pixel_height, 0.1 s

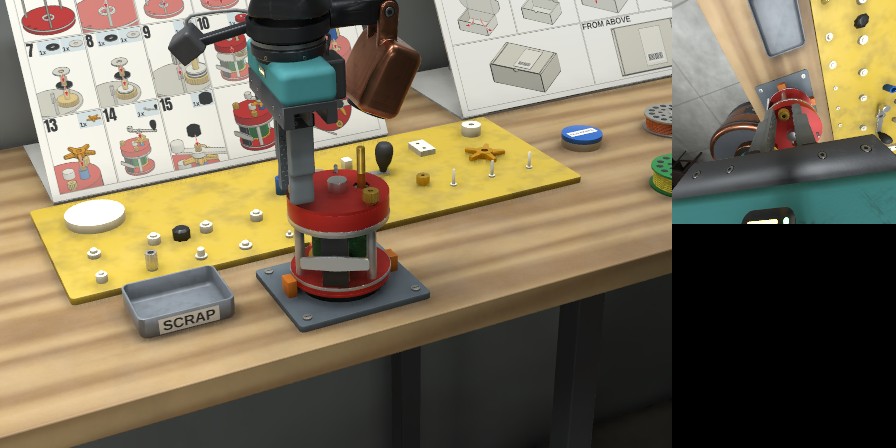R -48 396 864, 0 100 0, -32 0 95, 23. Base. Camera 515, -1 45 89, 100 3 0

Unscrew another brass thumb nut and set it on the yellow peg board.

R295181119500506500486 B500500500
